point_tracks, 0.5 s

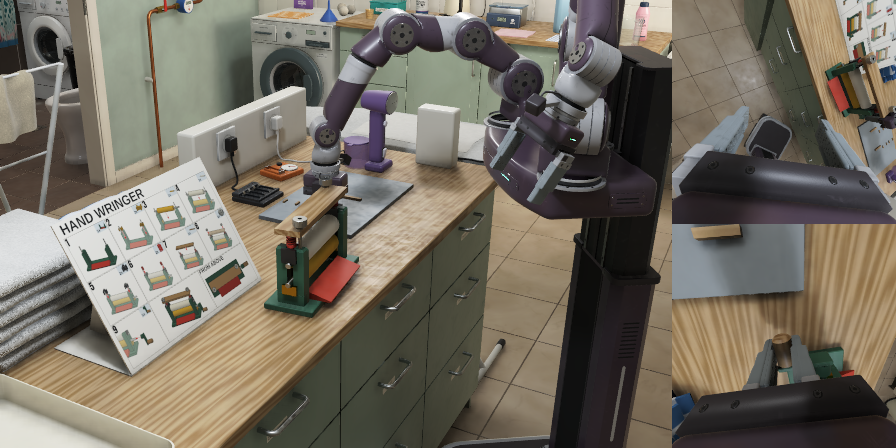R -23 -5 1924, 1 91 40, 94 13 -32, 23. L 305 -75 1353, -45 81 38, -45 -58 68, 94. Base. Camera 836, 0 -92 -40
0: (324.5, 173.6, 1.875)
1: (316.8, 219.8, 1.931)
2: (333.6, 222.2, 1.917)
10: (556.9, 117.0, 1.308)
11: (496.9, 160.5, 1.392)
12: (538.2, 197.3, 1.315)
base: (0.000, 0.000, 0.000)

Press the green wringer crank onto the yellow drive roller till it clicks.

0: (327.6, 179.4, 1.885)
1: (319.9, 225.4, 1.940)
2: (335.9, 227.8, 1.926)
10: (557.2, 118.5, 1.304)
11: (497.0, 161.9, 1.389)
12: (538.4, 198.9, 1.312)
base: (0.000, 0.001, 0.002)
